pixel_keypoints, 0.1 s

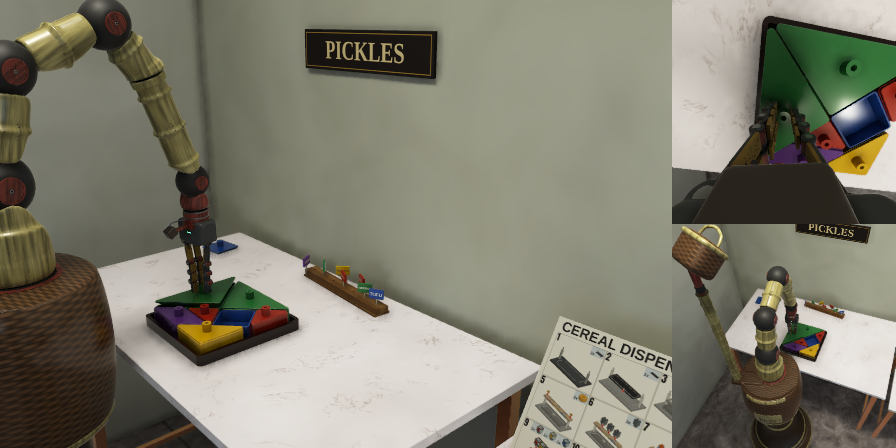R -345 156 1690, 3 95 32, 78 18 -59, 20. Base. Camera 757, -1 -95 -31

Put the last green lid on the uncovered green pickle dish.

R363527501365590497370593504 B500500500
